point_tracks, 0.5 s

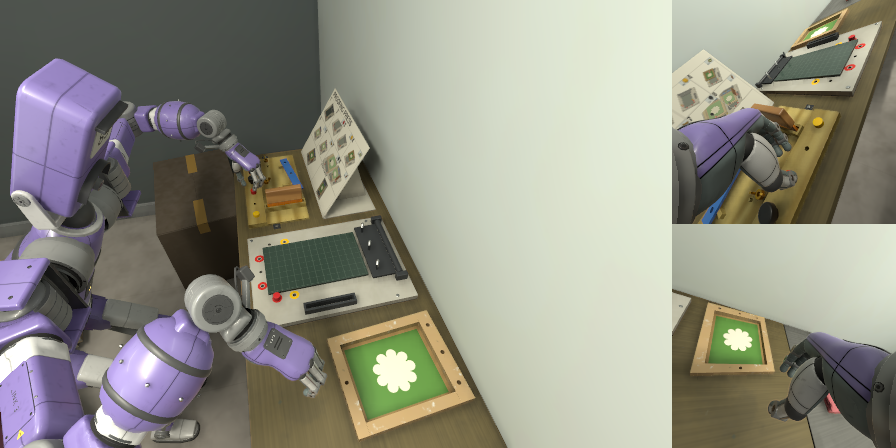R -71 261 633, 0 71 71, 95 21 -21, 47, tips 15 16 124, 21 78 125, 4 78 126, -12 79 122. L -289 -132 1194, 0 71 70, -94 -25 25, 30, tips 15 -24 124, 24 -69 125, 6 -70 125, -10 -40 66. Base. Camera 822, 0 -71 -71
0: (288.5, 337.3, 0.549)
1: (277.5, 364.2, 0.641)
2: (312.6, 375.4, 0.626)
3: (0.015, 0.016, 0.124)
4: (0.021, 0.078, 0.125)
5: (0.004, 0.078, 0.126)
6: (-0.012, 0.079, 0.122)
10: (242.4, 153.1, 1.109)
11: (242.3, 181.8, 1.200)
12: (255.4, 185.2, 1.187)
13: (0.015, -0.024, 0.124)
14: (0.024, -0.069, 0.125)
15: (0.006, -0.070, 0.125)
16: (-0.010, -0.040, 0.066)
base: (0.000, 0.000, 0.000)

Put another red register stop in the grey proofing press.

0: (288.5, 337.2, 0.549)
1: (277.5, 364.1, 0.640)
2: (312.7, 375.4, 0.626)
3: (0.015, 0.015, 0.124)
6: (-0.012, 0.078, 0.122)
10: (244.7, 154.2, 1.133)
11: (244.8, 182.1, 1.225)
12: (257.5, 185.5, 1.212)
16: (-0.010, -0.040, 0.065)
